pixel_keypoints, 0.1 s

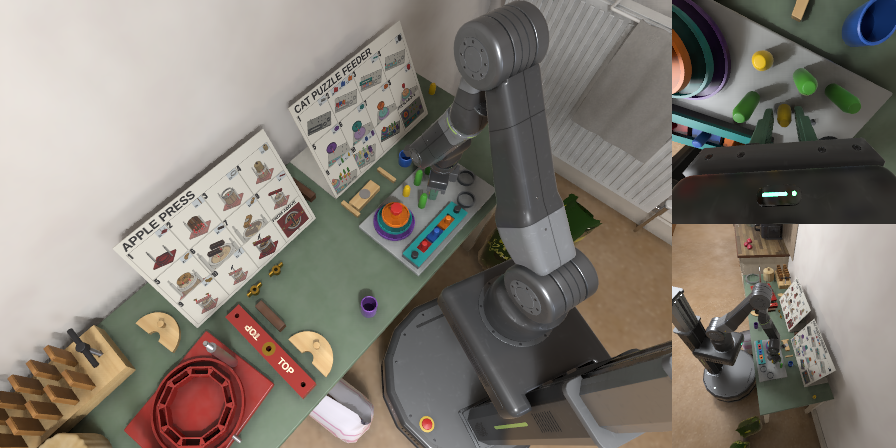R 271 -94 1194, 3 46 89, 26 -86 43, 30. Base. Camera 1068, -3 -45 -89

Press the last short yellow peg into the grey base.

R605407490596458489599432492 B500500500
